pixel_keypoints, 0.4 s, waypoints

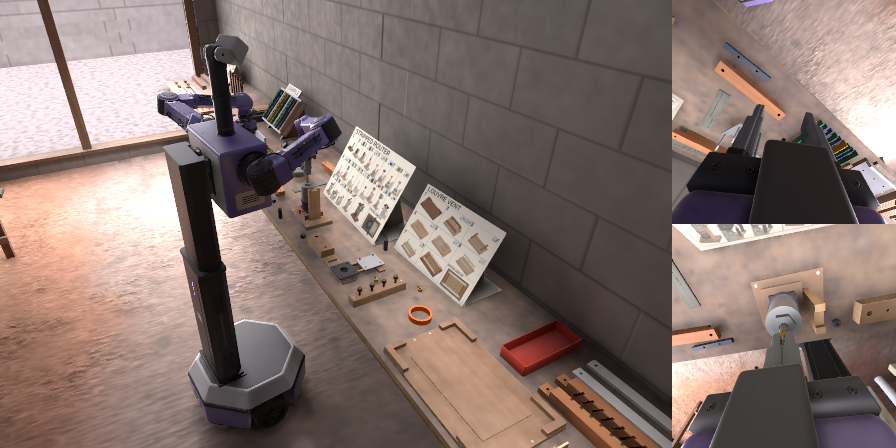R -126 -231 2096, 1 85 53, 45 47 -76, 5. L -425 -386 2309, 1 85 53, -86 -27 44, 52. Base. Camera 1131, -1 -85 -52

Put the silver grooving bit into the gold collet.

R469386503470423500472425505 L409345500 B500500500
